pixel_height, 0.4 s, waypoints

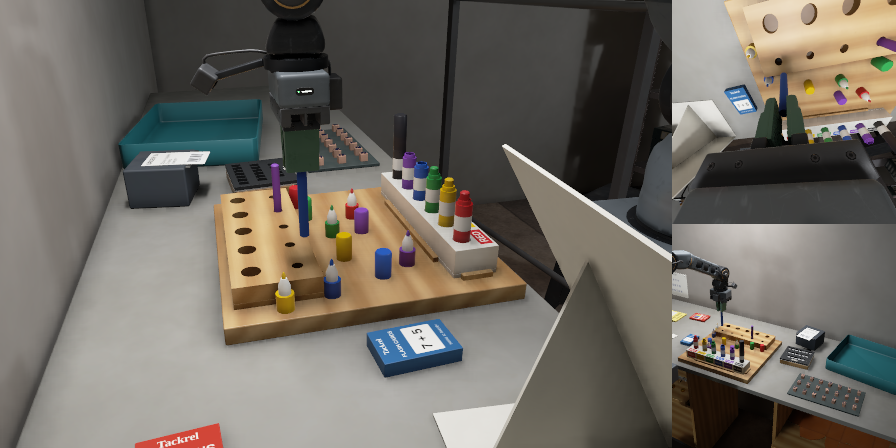R -45 196 610, 0 100 0, -23 0 97, 11. Base. Camera 386, -1 42 91, 100 2 0

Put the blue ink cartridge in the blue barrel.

R375105227500500500489 B500500500
